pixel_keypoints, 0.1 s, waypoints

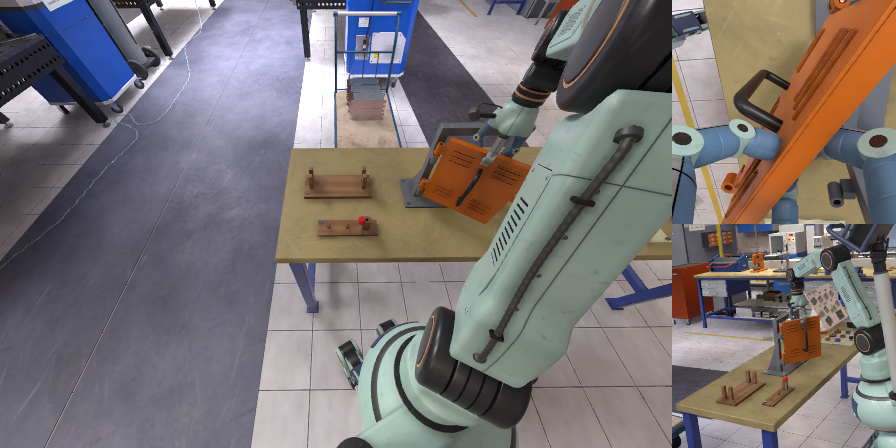R 385 -163 594, -6 61 79, 56 -64 54, 0, tips 0 -10 131, 6 4 130, -6 4 130. Base. Camera 658, 0 -55 -84

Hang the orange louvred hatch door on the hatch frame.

R676341509644412504647403511t500504499i494495496m506496496 B500501500
